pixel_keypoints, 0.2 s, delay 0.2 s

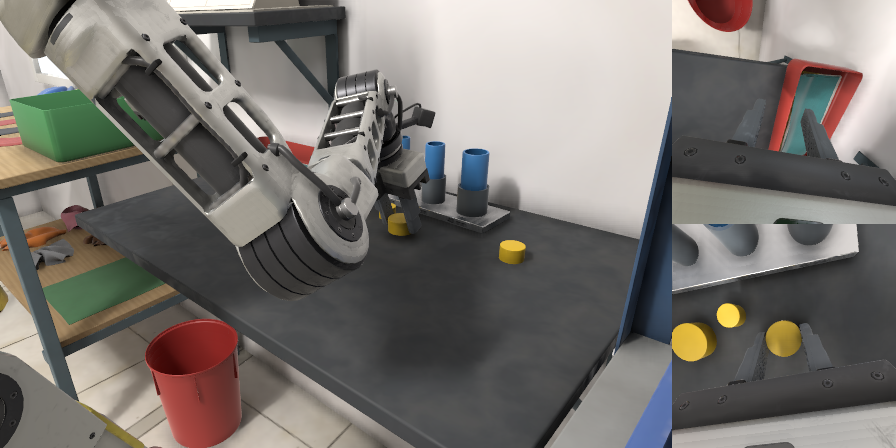R 98 -7 764, 31 73 61, 71 25 -65, 39. L -291 -181 997, 37 65 66, 60 -71 37, 45. Base. Camera 335, -4 -91 -41

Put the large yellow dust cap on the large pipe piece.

R543338469550437469577447476 L316286500 B500500500
